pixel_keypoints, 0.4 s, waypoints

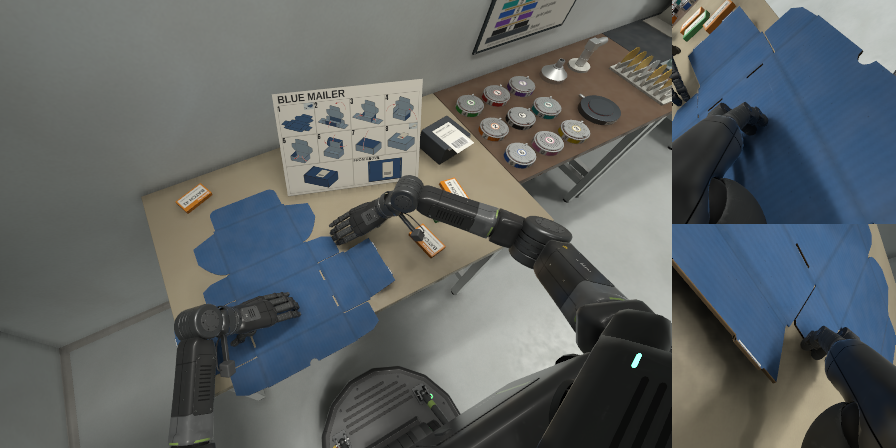R 76 13 1009, -6 12 99, -88 46 -11, 96, tips 15 -36 107, 20 130 107, 4 131 108, -13 131 105, -31 125 83. L -173 265 872, 0 50 87, -89 40 -23, 96, tips 15 37 106, 21 -130 107, 4 -131 108, -13 -131 104, -31 -125 83. Base. Camera 885, 1 -51 -86

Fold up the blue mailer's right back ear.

R529498494540492495505519495t499500500i501500501m500500500r500500500l500500500 L423637507411671505452640505t499497503i500500500m499505503r500500500l500500500 B500500500
